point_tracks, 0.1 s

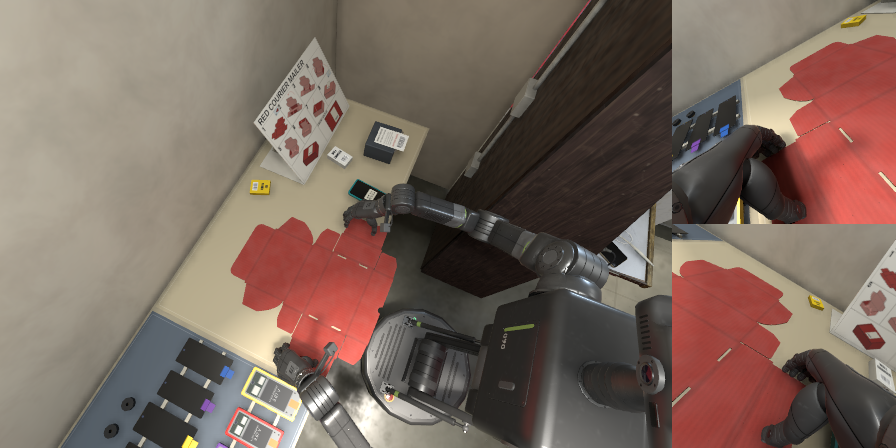R 83 14 1073, -5 57 82, -93 -33 18, 81, tips 15 -1 124, 21 94 126, 4 95 126, -12 95 122, -27 96 107. L -105 386 912, 11 23 97, 91 36 -19, 81, tips 15 1 124, 21 -95 125, 4 -95 125, -12 -96 122, -28 -96 107. Base. Camera 1873, 2 -39 -92
0: (363.2, 205.9, 0.975)
1: (372.8, 232.1, 1.064)
2: (345.4, 222.3, 1.082)
3: (0.015, -0.001, 0.124)
4: (0.021, 0.094, 0.126)
5: (0.004, 0.095, 0.126)
6: (-0.012, 0.095, 0.122)
7: (-0.027, 0.096, 0.107)
10: (289.0, 362.2, 0.796)
11: (314.8, 361.3, 0.903)
12: (284.3, 346.3, 0.922)
13: (0.015, 0.001, 0.124)
14: (0.021, -0.095, 0.125)
15: (0.004, -0.095, 0.125)
16: (-0.012, -0.096, 0.122)
17: (-0.028, -0.096, 0.107)
base: (0.000, 0.000, 0.000)

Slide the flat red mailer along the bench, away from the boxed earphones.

0: (367.3, 208.5, 0.974)
1: (376.9, 234.5, 1.062)
2: (349.7, 225.2, 1.081)
3: (0.015, -0.002, 0.124)
4: (0.021, 0.095, 0.126)
5: (0.004, 0.092, 0.126)
6: (-0.012, 0.096, 0.122)
10: (298.5, 368.7, 0.791)
11: (323.6, 367.1, 0.897)
12: (292.9, 352.2, 0.917)
15: (0.004, -0.093, 0.125)
16: (-0.012, -0.095, 0.122)
